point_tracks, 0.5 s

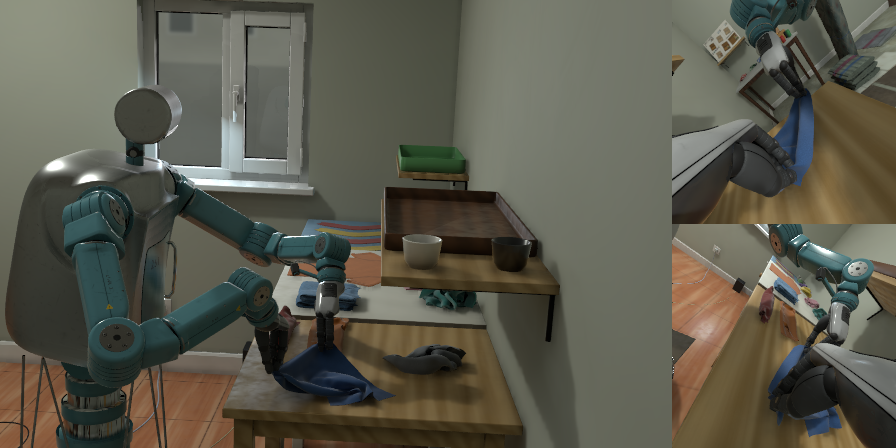R -133 290 1702, -2 97 23, 46 -19 86, 0, tips 14 38 125, 18 51 126, 6 48 126. L -28 268 1842, -4 98 18, -4 -18 98, 0, tips 16 -42 123, 20 -56 125, 4 -52 123. Base. Camera 710, 4 -98 -21
0: (270.9, 308.5, 1.674)
1: (268.0, 365.4, 1.694)
2: (273.1, 362.1, 1.711)
3: (0.014, 0.038, 0.125)
4: (0.018, 0.051, 0.126)
5: (0.006, 0.048, 0.126)
10: (324.4, 290.9, 1.821)
11: (322.3, 341.5, 1.852)
12: (322.5, 344.4, 1.832)
13: (0.016, -0.042, 0.123)
14: (0.020, -0.056, 0.125)
15: (0.004, -0.052, 0.123)
base: (0.000, 0.000, 0.000)

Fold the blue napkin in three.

0: (274.3, 304.8, 1.670)
1: (271.4, 361.7, 1.690)
2: (276.4, 358.3, 1.707)
3: (0.018, 0.064, 0.115)
4: (0.019, 0.036, 0.119)
5: (0.005, 0.040, 0.121)
10: (324.7, 286.2, 1.821)
11: (323.0, 337.1, 1.851)
12: (323.5, 339.9, 1.832)
13: (0.018, -0.058, 0.116)
14: (0.020, -0.042, 0.120)
15: (0.004, -0.049, 0.122)
